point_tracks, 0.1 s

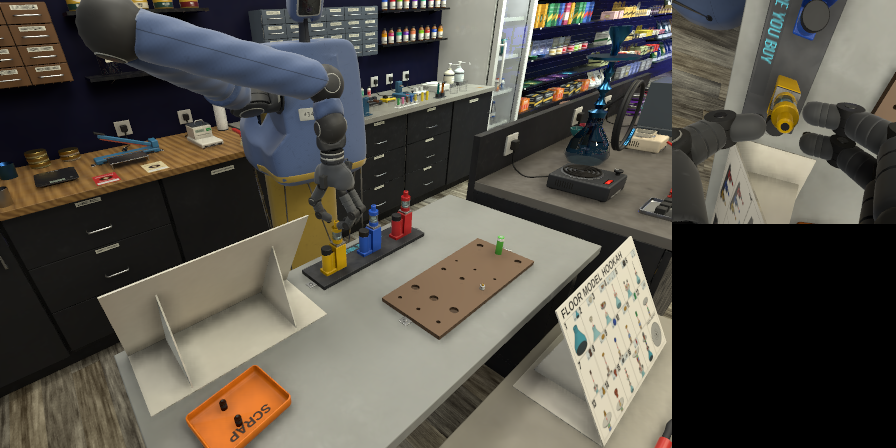R 0 -2 1011, 5 87 48, 81 25 -53, 30, tips 0 -27 159, 15 25 160, -15 25 160. Base. Camera 640, -5 -88 -48
0: (332.8, 181.5, 0.953)
1: (327.9, 220.1, 1.024)
2: (342.6, 224.6, 0.998)
3: (0.000, -0.027, 0.159)
4: (0.015, 0.025, 0.160)
5: (-0.015, 0.025, 0.160)
base: (0.000, 0.000, 0.000)

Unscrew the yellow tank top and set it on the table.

0: (332.9, 187.4, 0.961)
1: (328.2, 225.4, 1.031)
2: (342.6, 229.9, 1.005)
3: (0.000, -0.026, 0.158)
4: (0.015, 0.024, 0.160)
5: (-0.015, 0.024, 0.160)
